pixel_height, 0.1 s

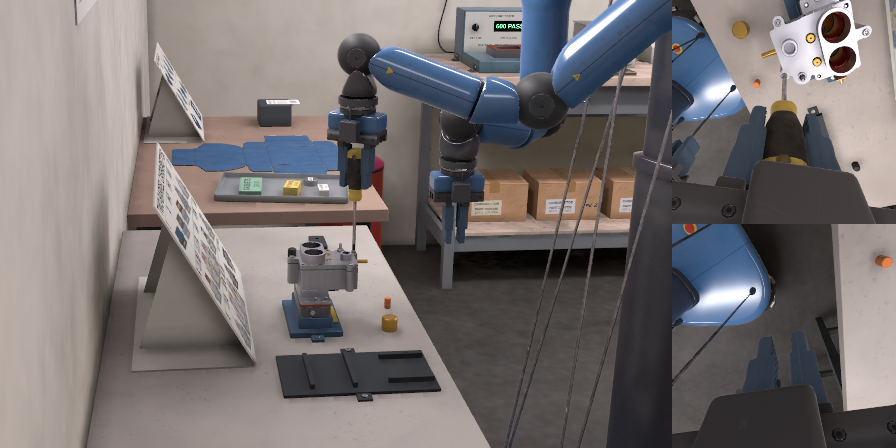R 237 614 1917, 0 100 1, -99 0 -13, 14. L 45 486 1831, 0 100 0, -92 0 39, 31. Base. Camera 746, 1 30 96, 100 -2 0

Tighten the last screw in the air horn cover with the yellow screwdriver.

R453235133 L355180259500559500469 B500500500
